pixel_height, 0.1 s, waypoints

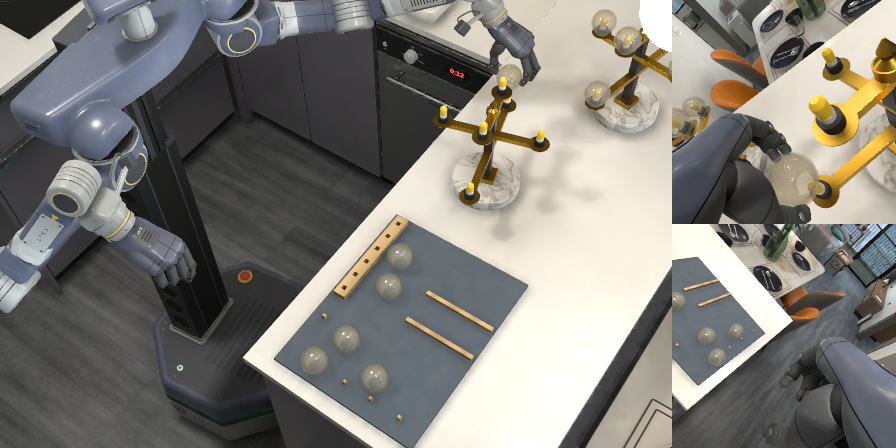R -372 1203 801, 0 100 0, 94 0 -35, 24, tips 15 20 125, 15 74 126, 6 44 75, -10 40 66, -21 40 59. L 294 1385 1424, 1 100 0, -84 0 54, 54, tips 17 -11 125, 23 -80 125, 7 -80 125, -10 -43 56, -22 -42 51. Base. Camera 1614, -6 80 59, 100 8 0

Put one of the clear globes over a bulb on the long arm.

R172271411500500500500t501501500i499500500m500500500r500499500l500500500 L509081207500500501485t499484498i500508499m500507499r500500500l501502501 B500500500
